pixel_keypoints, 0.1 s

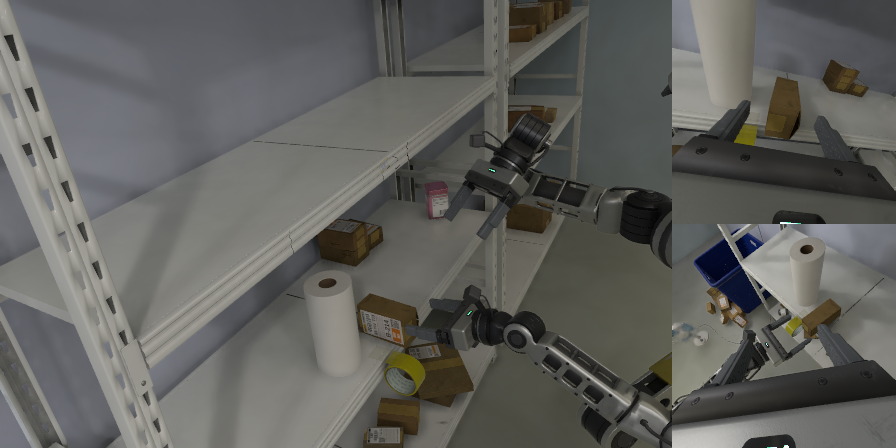R 251 -3 1027, -57 82 4, -43 -34 83, 90. L 181 190 1098, -75 -2 66, 60 -42 68, 90. Camera 1360, -13 -89 -44

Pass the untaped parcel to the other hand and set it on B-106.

R665434509649527507610495510 L640661509
